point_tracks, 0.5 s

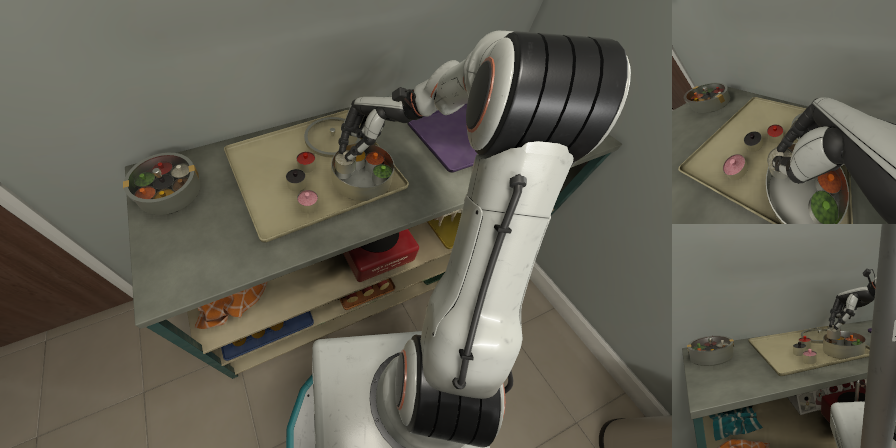R 29 -194 835, -49 70 52, -50 -71 49, 0, tips 21 51 176, 23 80 178, 9 64 89, -14 60 80, -31 59 72. Camera 716, 0 -57 -82
0: (370.7, 109.3, 0.773)
1: (347.9, 151.9, 0.830)
2: (344.0, 147.4, 0.840)
3: (0.021, 0.051, 0.176)
4: (0.023, 0.080, 0.178)
5: (0.009, 0.064, 0.089)
6: (-0.014, 0.060, 0.080)
7: (-0.031, 0.059, 0.072)

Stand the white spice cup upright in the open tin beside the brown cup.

0: (376.8, 113.3, 0.771)
1: (354.3, 156.4, 0.826)
2: (350.0, 152.0, 0.836)
3: (0.023, 0.064, 0.172)
4: (0.025, 0.068, 0.174)
5: (0.009, 0.063, 0.089)
7: (-0.030, 0.059, 0.072)
